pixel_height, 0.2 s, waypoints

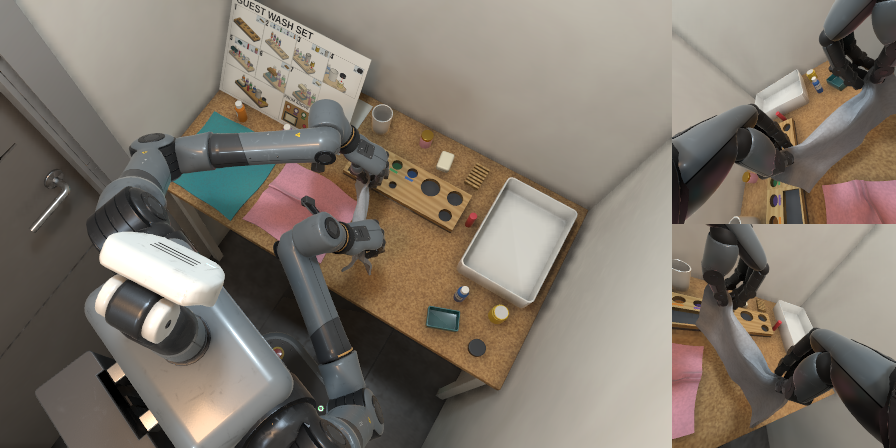R 60 1186 409, -1 100 0, 95 1 31, 3, tips 14 37 123, 24 56 125, 6 57 125, -13 52 121. L 76 1189 570, -1 100 0, -97 -1 24, 0, tips 18 -40 122, 24 -57 125, 6 -56 125, -13 -49 120. Base. Camera 1408, 0 93 36, 100 0 0

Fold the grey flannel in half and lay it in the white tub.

R361243222500499500497t508532484i498479490m500488494r500498499 L367179219t503470484i498521491m500511495r500499501 B545500498
